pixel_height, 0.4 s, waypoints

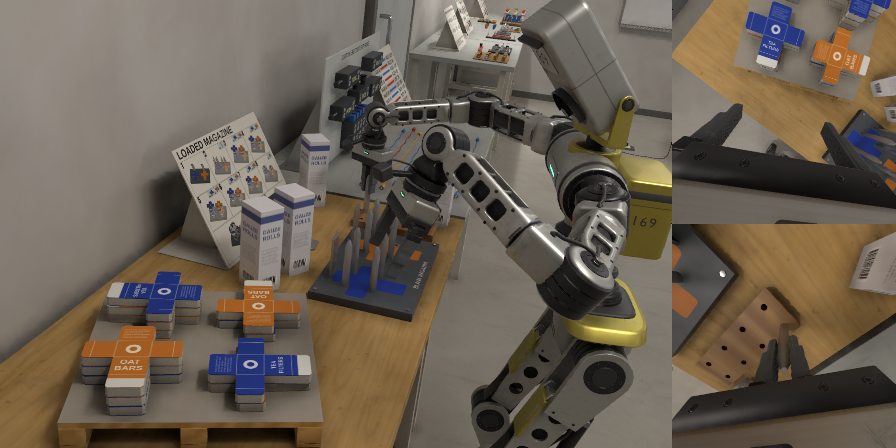R 150 676 1796, 0 100 0, -68 0 73, 15. L 126 506 1035, -37 93 -6, -17 0 99, 110. Base. Camera 771, 4 40 91, 100 -9 0

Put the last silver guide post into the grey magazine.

R369176127500500500485 B500500500
